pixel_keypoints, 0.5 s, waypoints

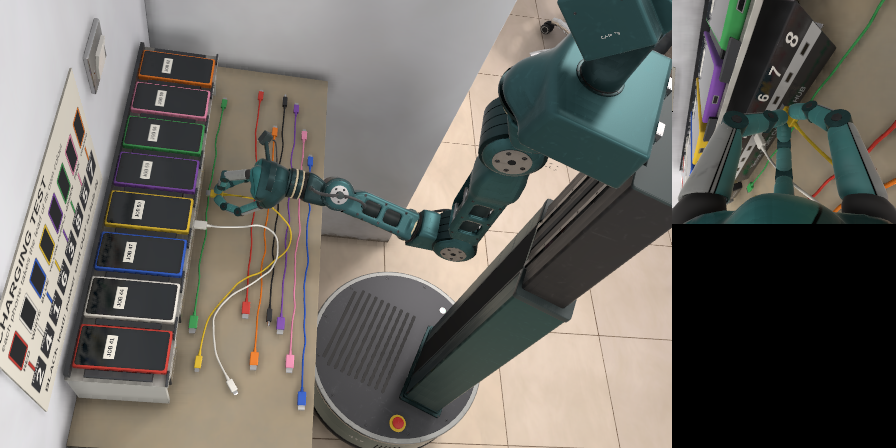R -239 -68 1327, -92 11 38, 39 47 79, 7, tips 0 -4 147, 13 8 151, -14 8 151. Base. Camera 1228, 17 -47 -87

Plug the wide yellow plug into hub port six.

R429435498375444500380451497t500500500i485491491m516491490 B501500500
